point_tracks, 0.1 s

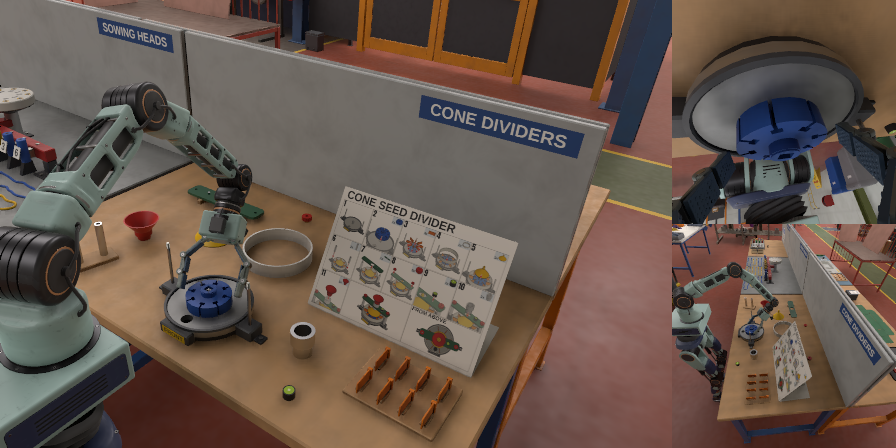R -294 154 1267, -16 96 -25, 98 13 -13, 126. Base. Camera 1714, 5 -86 -52
0: (219.4, 239.4, 1.296)
1: (178.7, 284.5, 1.276)
2: (238.4, 293.9, 1.257)
base: (0.000, 0.000, 0.000)

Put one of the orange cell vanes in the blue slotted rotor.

0: (221.6, 229.7, 1.279)
1: (188.6, 276.6, 1.258)
2: (232.5, 283.4, 1.243)
